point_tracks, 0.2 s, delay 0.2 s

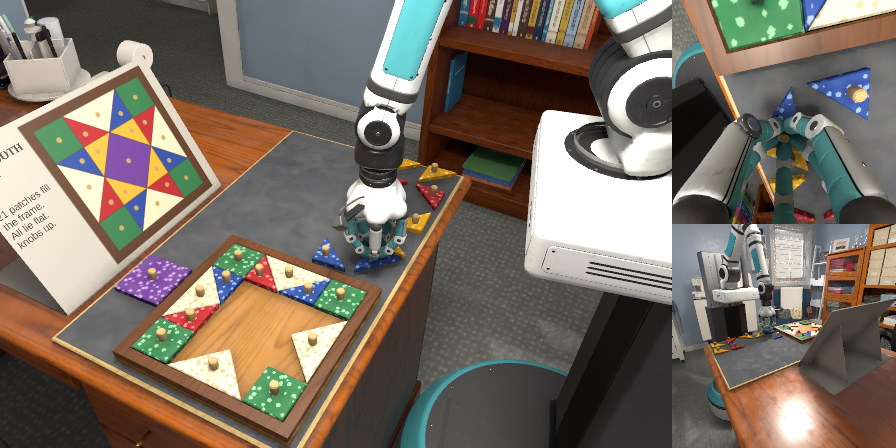R 67 43 984, 0 78 63, 5 -63 78, 11, tips 0 -12 147, 12 -4 147, 8 11 147, -8 12 147, -13 -4 147. Base. Camera 704, 1 -78 -63
0: (375.9, 191.9, 0.909)
1: (372.8, 253.1, 0.973)
2: (372.8, 241.6, 0.996)
3: (0.000, -0.012, 0.147)
4: (0.012, -0.004, 0.147)
5: (0.008, 0.011, 0.147)
6: (-0.008, 0.012, 0.147)
7: (-0.013, -0.004, 0.147)
base: (0.000, 0.000, 0.000)

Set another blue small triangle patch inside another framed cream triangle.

0: (351.1, 177.8, 0.852)
1: (349.5, 241.6, 0.920)
2: (349.9, 233.8, 0.936)
3: (0.000, -0.001, 0.139)
4: (-0.008, 0.003, 0.135)
5: (-0.003, -0.004, 0.135)
6: (0.004, -0.006, 0.134)
7: (0.007, 0.002, 0.134)
base: (0.000, 0.000, -0.001)
